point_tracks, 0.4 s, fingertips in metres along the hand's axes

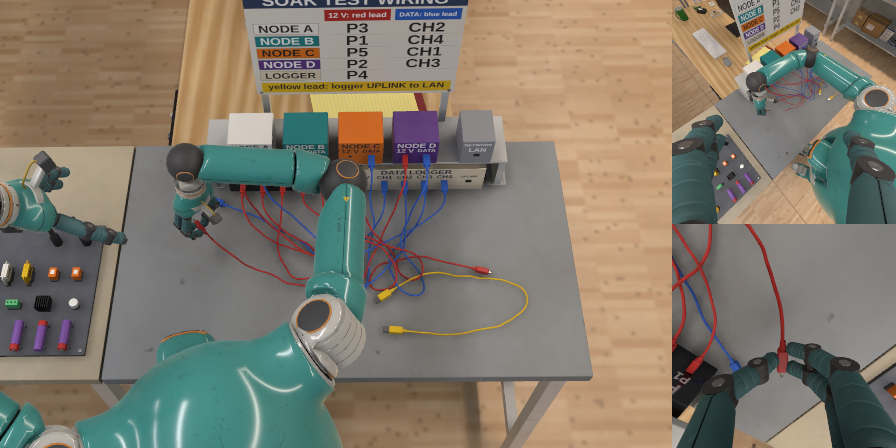R -289 3 1707, -4 50 86, -69 61 -38, 6, tips 0 -13 145, 12 10 146, -12 9 146. L -371 -25 1201, 46 0 89, 71 61 -37, 126, tips 0 75 145, 12 -74 147, -12 -74 147. Base. Camera 2433, -2 -50 -86
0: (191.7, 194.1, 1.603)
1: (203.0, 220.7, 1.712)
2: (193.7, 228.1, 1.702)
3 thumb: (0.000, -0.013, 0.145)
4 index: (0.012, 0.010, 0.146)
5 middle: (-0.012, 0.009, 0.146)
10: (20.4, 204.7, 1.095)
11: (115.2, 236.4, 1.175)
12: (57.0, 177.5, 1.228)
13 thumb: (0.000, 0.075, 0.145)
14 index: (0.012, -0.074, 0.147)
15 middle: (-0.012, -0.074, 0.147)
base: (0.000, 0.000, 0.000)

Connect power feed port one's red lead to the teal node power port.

0: (231.4, 168.9, 1.544)
1: (240.9, 200.0, 1.650)
2: (231.5, 202.7, 1.646)
3 thumb: (0.000, 0.011, 0.132)
4 index: (0.012, -0.009, 0.137)
5 middle: (-0.012, -0.011, 0.136)
10: (20.8, 204.6, 1.095)
11: (115.6, 236.3, 1.175)
12: (57.3, 177.4, 1.228)
